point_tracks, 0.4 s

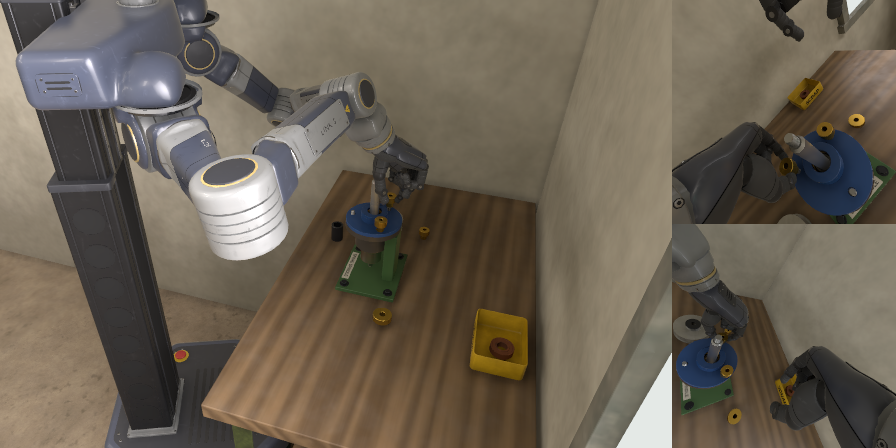R 109 -54 964, -3 81 58, 91 -22 36, 17, tips 14 24 125, 15 70 126, 7 43 74, -10 41 66, -22 40 60. L 120 -64 1169, -2 81 58, -84 -33 43, 9, tips 15 -31 124, 15 -65 125, 6 -45 63, -10 -42 56, -22 -42 51. Base. Camera 821, 2 -81 -58
0: (401.3, 133.3, 0.895)
1: (385.9, 195.4, 0.958)
2: (403.5, 191.2, 0.971)
3: (0.014, 0.024, 0.125)
4: (0.015, 0.070, 0.126)
5: (0.007, 0.043, 0.074)
6: (-0.010, 0.041, 0.066)
7: (-0.022, 0.040, 0.060)
10: (393.9, 145.1, 1.099)
11: (383.6, 192.0, 1.175)
12: (395.1, 195.9, 1.162)
13: (0.015, -0.031, 0.124)
14: (0.015, -0.065, 0.125)
15: (0.006, -0.045, 0.063)
16: (-0.010, -0.042, 0.056)
17: (-0.022, -0.042, 0.051)
base: (0.000, 0.000, 0.000)

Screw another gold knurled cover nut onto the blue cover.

0: (401.3, 133.3, 0.895)
1: (386.0, 195.4, 0.957)
2: (403.5, 191.3, 0.971)
3: (0.014, 0.024, 0.124)
4: (0.016, 0.069, 0.126)
5: (0.007, 0.044, 0.073)
7: (-0.021, 0.040, 0.060)
10: (393.7, 146.8, 1.101)
11: (385.2, 194.1, 1.175)
12: (393.2, 196.8, 1.166)
13: (0.017, -0.044, 0.120)
14: (0.017, -0.053, 0.121)
15: (0.006, -0.044, 0.063)
